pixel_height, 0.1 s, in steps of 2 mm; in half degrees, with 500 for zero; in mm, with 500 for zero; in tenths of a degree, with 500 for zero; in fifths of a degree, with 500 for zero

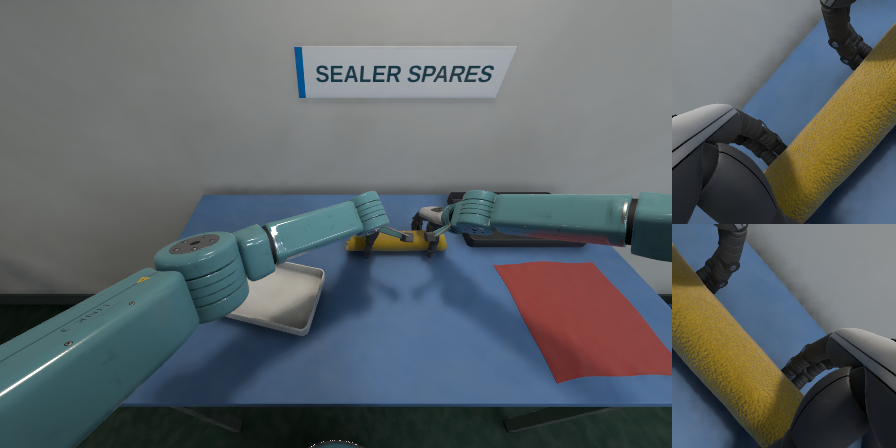R 233 525 449, 0 100 0, -18 0 98, 76, tips 16 1 125, 21 93 126, 4 92 125. L 85 524 445, 0 100 0, -13 0 -99, 74, tips 15 -2 124, 21 -92 126, 4 -92 125. Base. Head 0 46. Camera 1346, 0 72 70, 100 0 0

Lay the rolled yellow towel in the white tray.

R422240409500500500494t500505500i500497500m500497500 L367241409500500500501t500501500i500501500m500500500 B500500500 E500500
